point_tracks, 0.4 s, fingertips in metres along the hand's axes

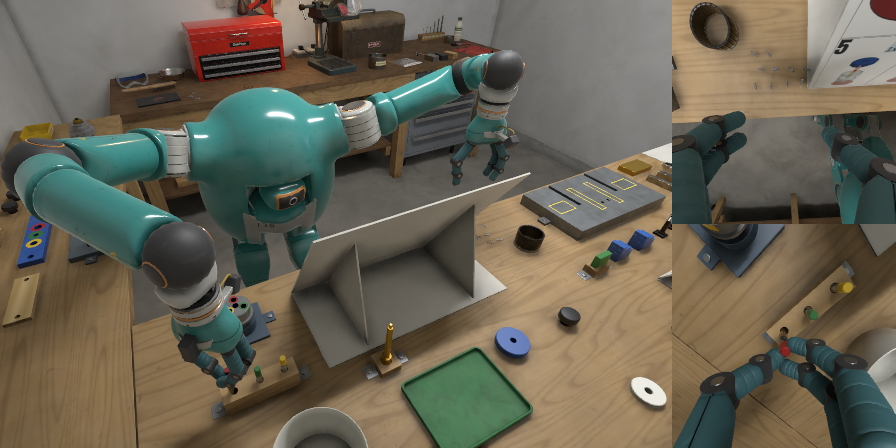R -164 217 538, 1 79 62, 97 13 -18, 0, tips 0 -8 145, 12 11 147, -12 2 144. L 320 -112 854, 0 78 62, -94 21 -26, 74, tips 0 46 145, 12 -45 146, -12 -45 146. Base. Camera 603, -1 -78 -62
0: (203.6, 320.8, 0.463)
1: (216.3, 370.5, 0.539)
2: (228.9, 373.3, 0.536)
3 thumb: (0.000, -0.008, 0.145)
4 index: (0.012, 0.011, 0.147)
5 middle: (-0.012, 0.002, 0.144)
10: (486.5, 125.7, 0.779)
11: (455.8, 178.2, 0.842)
12: (490.1, 171.2, 0.866)
13 thumb: (0.000, 0.046, 0.145)
14 index: (0.012, -0.045, 0.146)
15 middle: (-0.012, -0.045, 0.146)
base: (0.000, 0.000, 0.000)

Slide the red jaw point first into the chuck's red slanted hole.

0: (192.1, 259.2, 0.469)
1: (208.9, 320.0, 0.541)
2: (221.2, 322.2, 0.536)
3 thumb: (0.000, 0.001, 0.141)
4 index: (0.012, -0.001, 0.143)
5 middle: (-0.012, 0.000, 0.144)
10: (486.5, 125.6, 0.779)
11: (455.8, 178.2, 0.842)
12: (490.1, 171.2, 0.866)
